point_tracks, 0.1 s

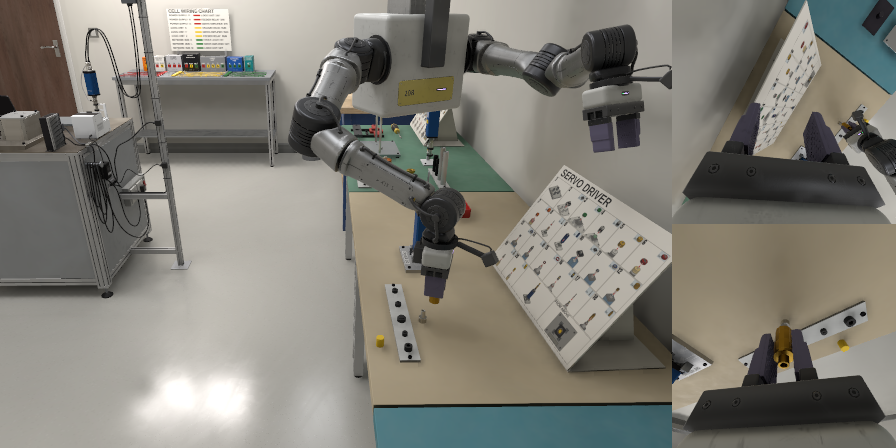R 205 131 1000, 0 91 42, -32 39 -86, 21. L 523 -151 904, 15 98 10, -92 18 -35, 55. Base. Camera 633, 0 -91 -42
0: (439.5, 234.0, 0.950)
1: (435.5, 281.4, 1.018)
2: (432.7, 291.4, 0.983)
10: (609.2, 77.0, 0.891)
11: (600.6, 144.6, 0.890)
12: (629.3, 139.9, 0.917)
base: (0.000, 0.000, 0.000)

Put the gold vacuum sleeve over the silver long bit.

0: (439.0, 218.6, 0.964)
1: (432.6, 268.1, 1.024)
2: (434.6, 273.1, 1.006)
10: (609.3, 77.1, 0.891)
11: (600.7, 144.8, 0.891)
12: (629.3, 140.0, 0.917)
